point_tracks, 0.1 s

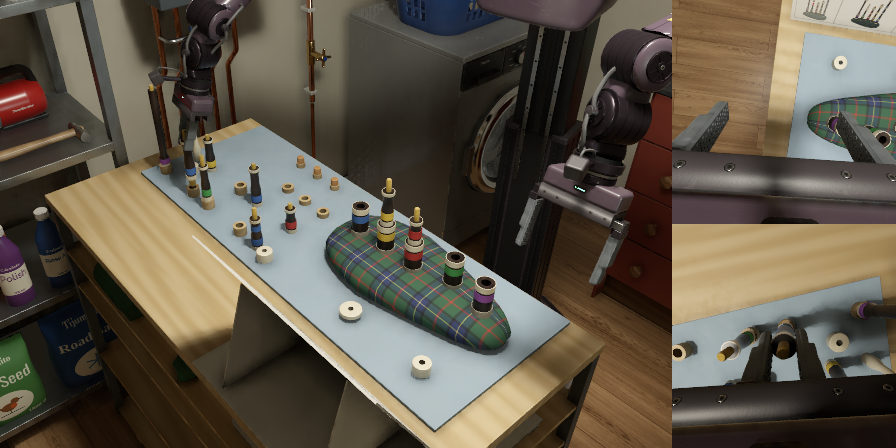R -337 -184 1496, -25 86 45, -53 -51 68, 22. L 321 45 956, -24 90 38, -69 -43 59, 110. Base. Camera 903, 0 -80 -60
0: (192.9, 90.5, 1.442)
1: (188.5, 145.2, 1.481)
2: (181.4, 137.2, 1.510)
10: (590.2, 177.5, 0.911)
11: (519.7, 234.4, 0.995)
12: (599.7, 275.9, 0.918)
base: (0.000, 0.000, 0.000)

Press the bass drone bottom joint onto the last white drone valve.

0: (196.3, 71.0, 1.416)
1: (190.4, 125.4, 1.462)
2: (186.5, 121.8, 1.475)
10: (590.8, 177.2, 0.911)
11: (520.1, 234.1, 0.995)
12: (600.1, 275.6, 0.919)
